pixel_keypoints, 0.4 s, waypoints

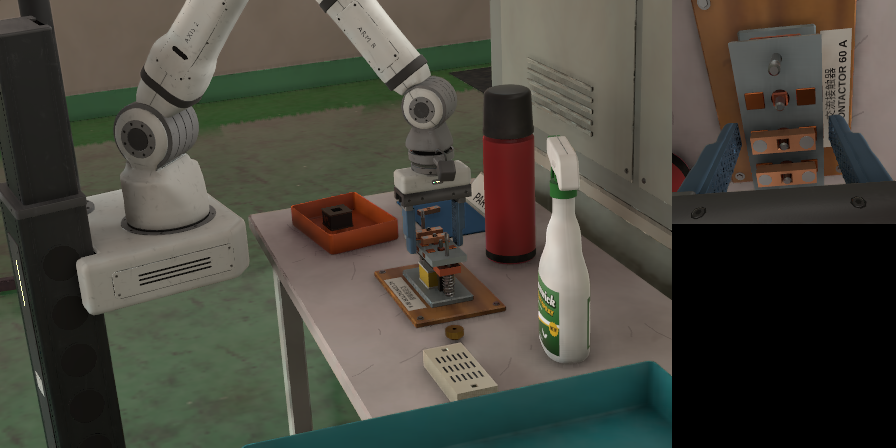R 155 27 1764, 7 93 35, -96 15 -22, 66. Camera 1553, -8 -93 -36

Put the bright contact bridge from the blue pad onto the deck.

R594404497620507497572518498
